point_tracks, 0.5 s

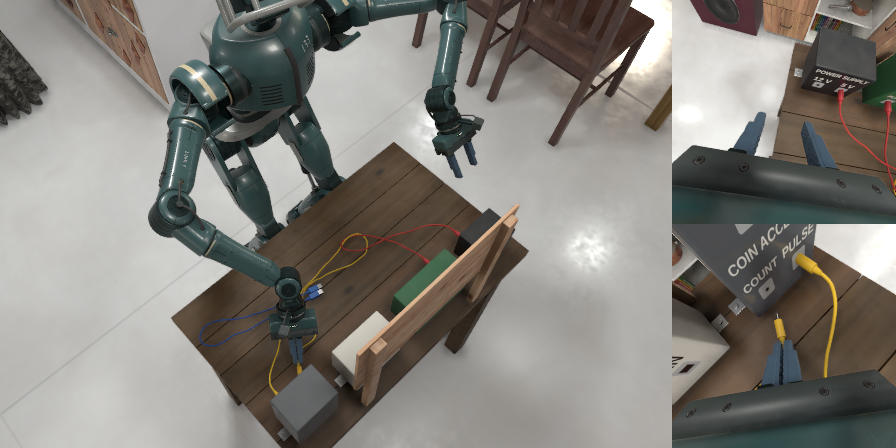R -93 325 1460, 8 91 41, -99 12 -8, 2. L 348 -153 1613, 41 77 48, -73 60 -34, 50. Base. Camera 2246, 0 -50 -87
0: (291.2, 314.6, 1.411)
1: (301.1, 355.7, 1.461)
2: (292.2, 357.0, 1.459)
10: (450.2, 128.2, 1.555)
11: (455.8, 173.6, 1.601)
12: (472.8, 158.8, 1.625)
base: (0.000, 0.000, 0.000)

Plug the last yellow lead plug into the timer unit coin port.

0: (289.2, 312.3, 1.414)
1: (307.5, 351.3, 1.467)
2: (286.6, 355.9, 1.460)
10: (450.2, 128.3, 1.555)
11: (455.8, 173.6, 1.601)
12: (472.8, 158.9, 1.625)
